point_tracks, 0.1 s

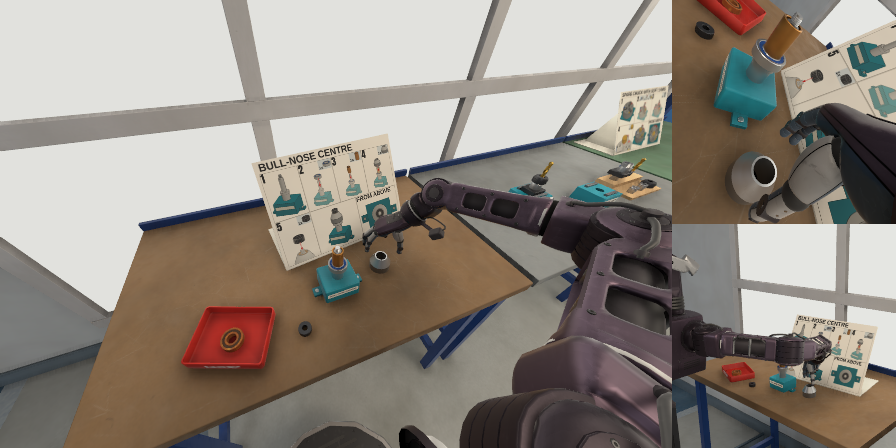R 126 66 599, 0 75 67, -99 -10 12, 71, tips 13 -3 105, 20 81 105, 5 81 105, -8 34 55, -18 33 50. Base. Camera 526, 0 -74 -67
0: (389.4, 212.8, 0.519)
1: (399.6, 249.6, 0.594)
2: (365.0, 245.7, 0.604)
3: (0.013, -0.003, 0.105)
4: (0.020, 0.081, 0.105)
5: (0.005, 0.081, 0.105)
6: (-0.008, 0.034, 0.055)
7: (-0.018, 0.033, 0.050)
base: (0.000, 0.000, 0.000)

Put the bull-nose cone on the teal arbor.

0: (389.1, 214.8, 0.523)
1: (399.2, 251.1, 0.598)
2: (364.8, 247.1, 0.608)
7: (-0.018, 0.033, 0.049)
